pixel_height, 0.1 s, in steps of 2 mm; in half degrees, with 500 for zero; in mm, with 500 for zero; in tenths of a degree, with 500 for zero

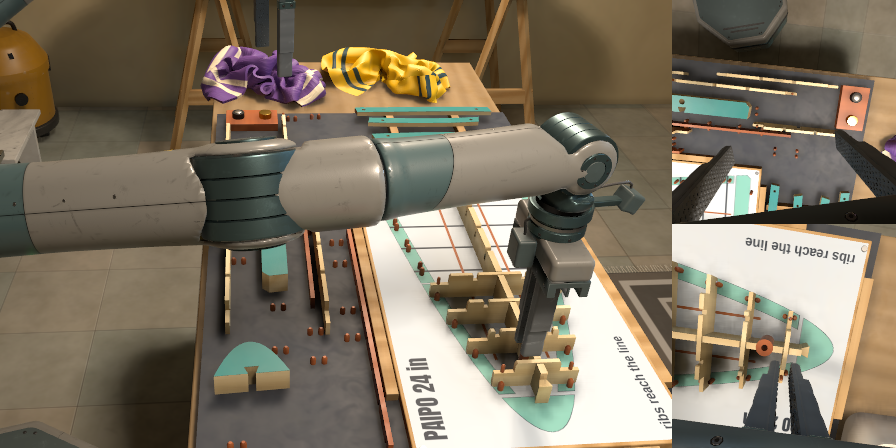R 264 640 706, 0 100 -1, 10 -1 -100, 13. L -89 514 1282, 0 100 0, -34 0 94, 128. Base. Camera 1620, 2 56 83, 100 -4 0

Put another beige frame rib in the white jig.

R528340490 L272053553500500500500 B501503501
